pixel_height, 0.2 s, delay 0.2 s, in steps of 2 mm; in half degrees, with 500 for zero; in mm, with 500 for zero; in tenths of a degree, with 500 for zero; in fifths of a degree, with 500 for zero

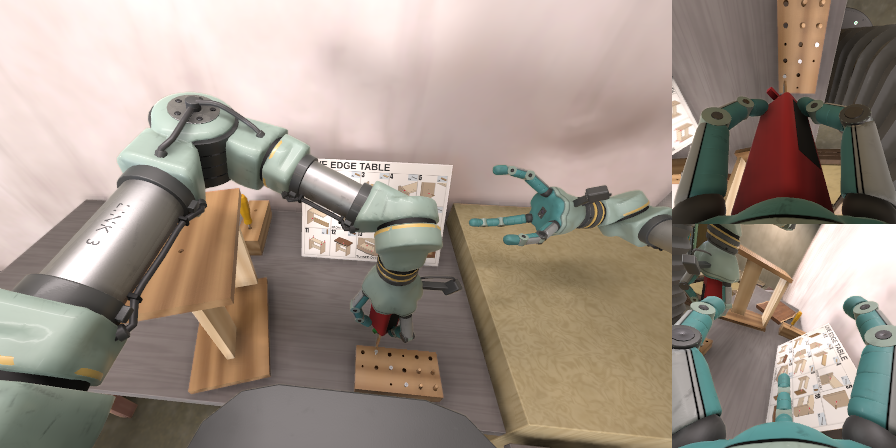R 302 347 394, -100 0 4, 4 2 100, 134, tips 0 -75 147, 65 38 147, -65 37 147. L 90 479 243, 1 100 0, 43 0 -90, 39, tips 0 24 145, 20 -17 145, -30 -10 146. Base. Head 5 44. Camera 1536, 0 70 72, 100 0 0

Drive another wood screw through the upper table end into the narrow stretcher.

R493210595500500500501t500500500i500501500m499500500 L385318527500500500485t500468481i460524467m544522468 B500500500 E499500
